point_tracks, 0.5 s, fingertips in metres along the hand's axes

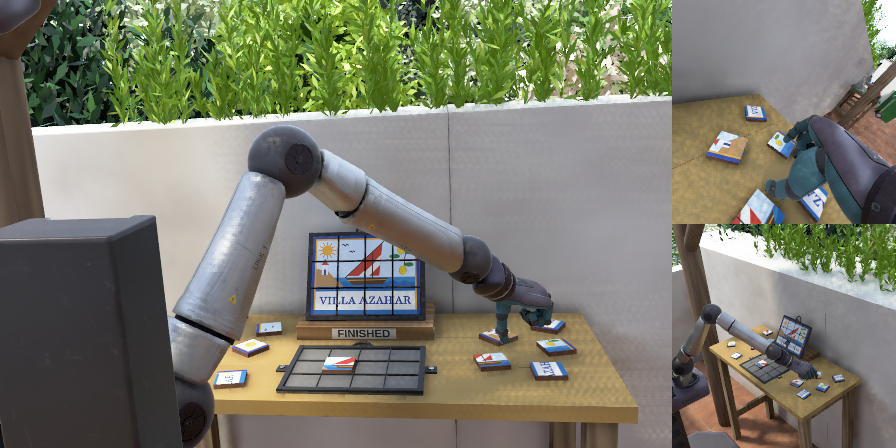R 340 190 1184, 16 85 49, 91 -33 27, 43, tips 15 7 125, 15 86 126, 6 44 74, -10 40 66, -22 39 60. Base. Camera 500, -6 -98 -20
0: (520.6, 273.5, 1.125)
1: (507.5, 333.8, 1.175)
2: (536.1, 321.0, 1.192)
3 thumb: (0.015, 0.007, 0.125)
4 index: (0.015, 0.086, 0.126)
5 middle: (0.006, 0.044, 0.074)
6 ring: (-0.010, 0.040, 0.066)
7 little: (-0.022, 0.039, 0.060)
base: (0.000, 0.000, 0.000)

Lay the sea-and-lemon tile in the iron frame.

0: (572.6, 282.1, 1.123)
1: (544.1, 335.1, 1.187)
2: (576.8, 330.8, 1.194)
6 ring: (-0.010, 0.040, 0.065)
7 little: (-0.021, 0.039, 0.059)
